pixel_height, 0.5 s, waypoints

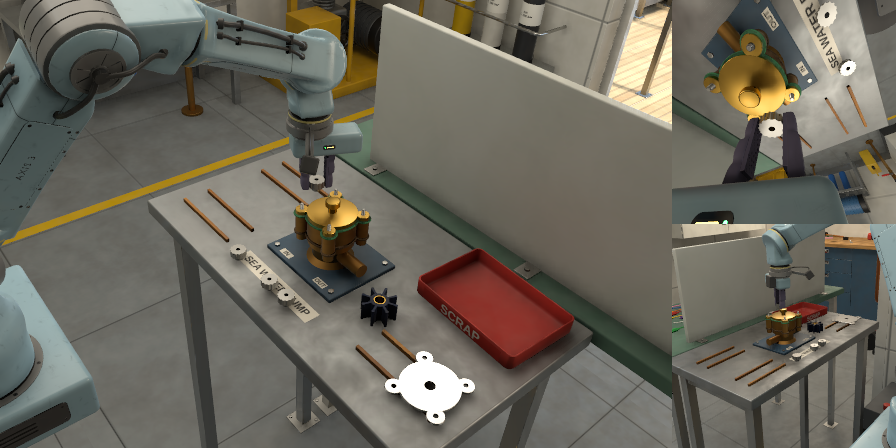R -18 571 865, 0 100 0, -97 0 -25, 24. Base. Camera 717, 3 60 80, 100 -4 0

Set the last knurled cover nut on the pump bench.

R284187146500615500490 B500500500
